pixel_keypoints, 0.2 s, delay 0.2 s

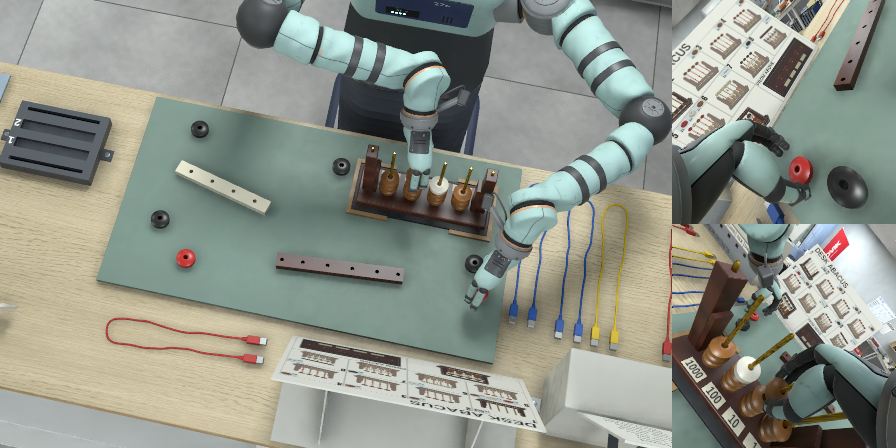R 150 -89 1810, -3 40 91, -7 91 -40, 27, tips 13 18 104, 18 57 105, 3 58 105. L 263 116 1800, -3 40 92, 54 -76 35, 49, tips 13 -8 105, 18 -70 106, 4 -70 106. Base. Camera 2583, 3 -40 -92

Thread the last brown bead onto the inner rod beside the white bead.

R588378499581405500580445498t500495500i500506500m500506500 L654557500653569501632618499t500500500i500500500m500500500 B500500500
